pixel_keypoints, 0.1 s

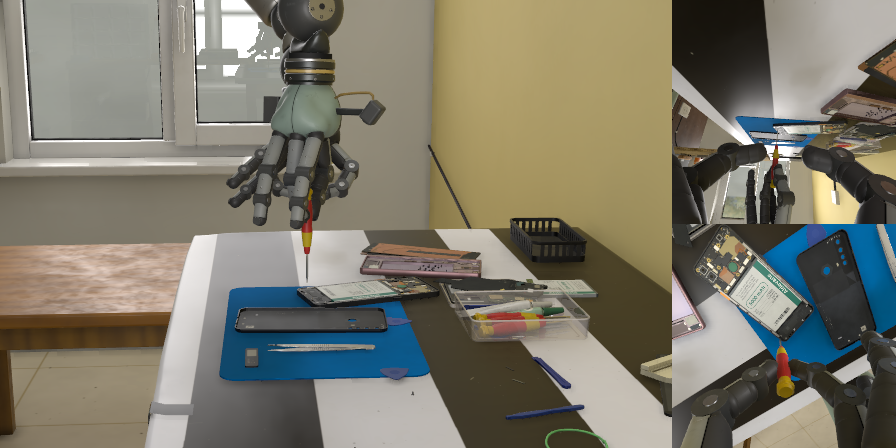R -34 -19 1179, -2 99 13, -39 11 -91, 6, tips 0 -13 144, 23 78 145, 0 10 146, -23 78 145. L -36 -36 1350, 4 84 -54, 100 -1 5, 29, tips 0 25 129, 23 -102 129, 0 -22 131, -23 -103 129. Base. Camera 1051, 0 -97 -22

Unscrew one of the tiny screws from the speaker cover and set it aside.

R477324497478474496464474505t500518490i500500499m500471484r500500500 L471356500493459500453459500t500501500i500500500m500500500r500501501
